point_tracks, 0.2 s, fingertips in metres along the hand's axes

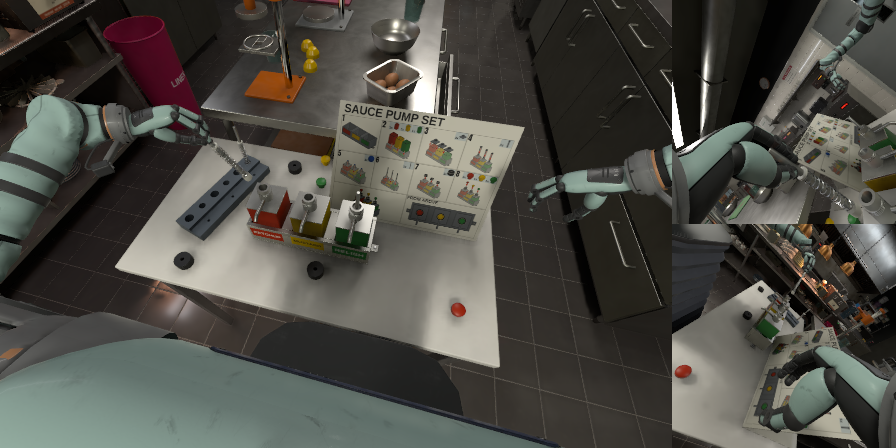R 396 -23 504, 0 53 85, -88 -40 26, 44, tips 12 11 105, 18 67 106, 3 67 106. L -261 -166 540, 59 23 77, -73 55 40, 0, tips 13 -35 104, 21 -48 106, 6 -45 105. Base. Head 14 57. Camera 703, 0 -53 -85
0: (604.8, 163.4, 0.402)
1: (569.7, 217.3, 0.495)
2: (532.2, 203.6, 0.512)
3 thumb: (0.012, 0.011, 0.105)
4 index: (0.018, 0.067, 0.106)
5 middle: (0.003, 0.067, 0.106)
10: (131.0, 104.1, 0.447)
11: (199.4, 141.9, 0.543)
12: (204.9, 135.0, 0.536)
13 thumb: (0.013, -0.035, 0.104)
14 index: (0.021, -0.048, 0.106)
15 middle: (0.006, -0.045, 0.105)
base: (0.000, 0.000, 0.000)
head: (0.239, 0.994)

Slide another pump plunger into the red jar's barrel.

0: (605.0, 163.5, 0.402)
1: (570.0, 217.3, 0.495)
2: (532.2, 203.6, 0.512)
10: (139.9, 103.7, 0.442)
11: (208.8, 142.4, 0.535)
12: (214.2, 135.5, 0.526)
13 thumb: (0.014, -0.045, 0.101)
14 index: (0.019, -0.042, 0.104)
15 middle: (0.005, -0.043, 0.103)
head: (0.237, 0.994)
